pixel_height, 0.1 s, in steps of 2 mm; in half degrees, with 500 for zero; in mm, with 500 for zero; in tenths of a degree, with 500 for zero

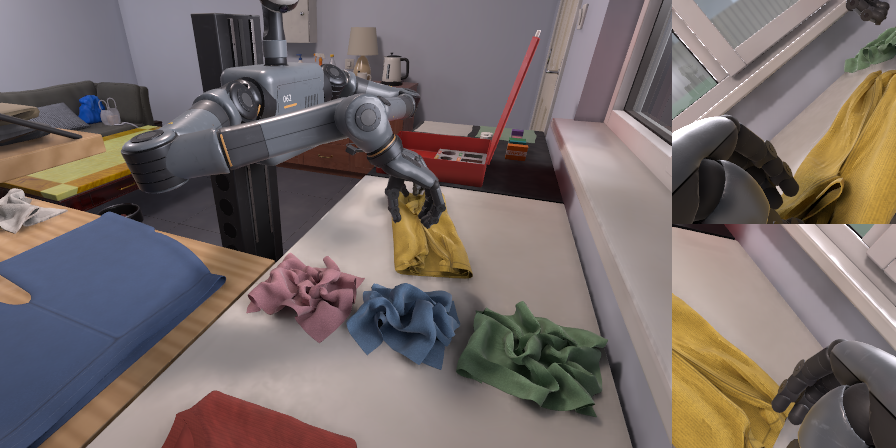R 146 320 642, 1 100 1, 100 -1 3, 35, tips 16 21 124, 26 72 125, 6 73 124, -15 73 121. L 202 382 913, 31 91 -28, -68 42 60, 18, tips 17 -30 123, 25 -64 125, 6 -64 125, -14 -64 121. Base. Camera 1199, 0 47 88, 100 0 0

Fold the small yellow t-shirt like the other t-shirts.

R410214439500500500501t500500500i500500500m500500500r500500500 L409191407500500500499t500500501i500500500m500501499r500500500 B500500500
